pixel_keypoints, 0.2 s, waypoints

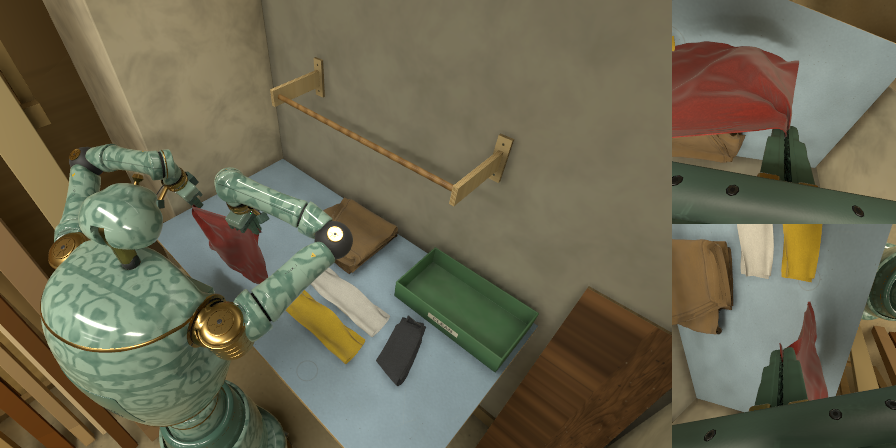R -232 14 1167, 13 53 84, -45 79 -43, 2. L -433 -64 1255, 17 45 88, -75 -51 41, 3. Base. Camera 1158, -2 -71 -70

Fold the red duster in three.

R407471500423499502417512498 L342437501361466499363470502 B500500500
